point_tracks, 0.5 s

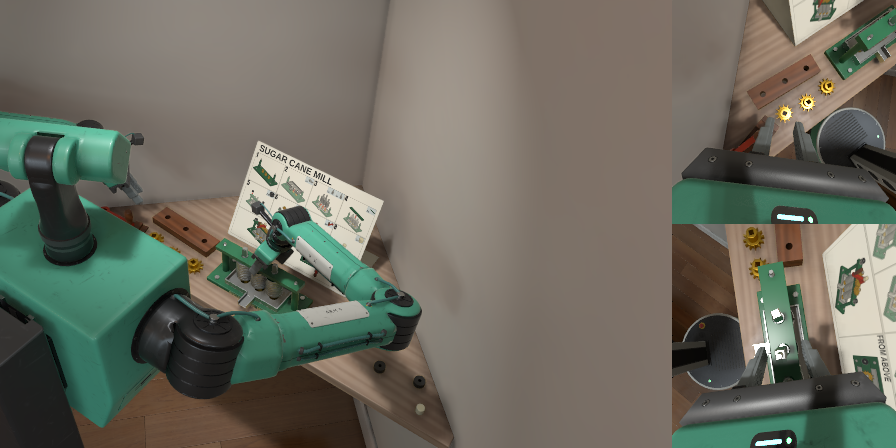R -188 98 1762, -42 47 77, 52 -57 63, 51. L -515 -77 1820, 33 60 73, 21 70 -68, 29. Base. Camera 1443, 8 -70 -71
0: (277.2, 240.1, 1.670)
1: (251.8, 270.5, 1.740)
2: (268.5, 253.4, 1.785)
10: (110.1, 162.4, 1.733)
11: (136.4, 199.6, 1.803)
12: (136.0, 186.9, 1.836)
base: (0.000, 0.000, 0.000)

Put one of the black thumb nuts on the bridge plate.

0: (278.1, 223.7, 1.627)
1: (252.0, 255.4, 1.698)
2: (269.3, 238.4, 1.742)
10: (110.2, 162.4, 1.732)
11: (136.5, 199.6, 1.803)
12: (136.1, 186.9, 1.836)
